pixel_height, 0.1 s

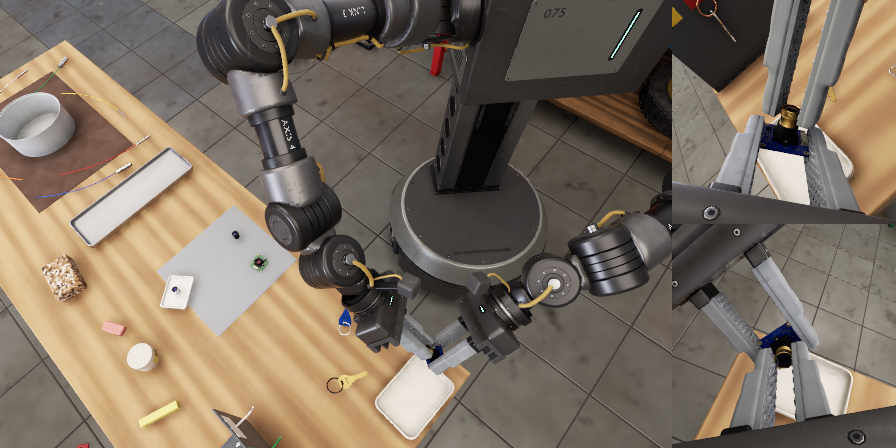R 93 678 155, 65 64 -41, -23 -36 -91, 13. L 113 698 142, -76 50 -41, -5 59 81, 31. Camera 819, -6 87 49, 100 6 0

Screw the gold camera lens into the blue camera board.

R422345140537537475496 L434356121500500500490
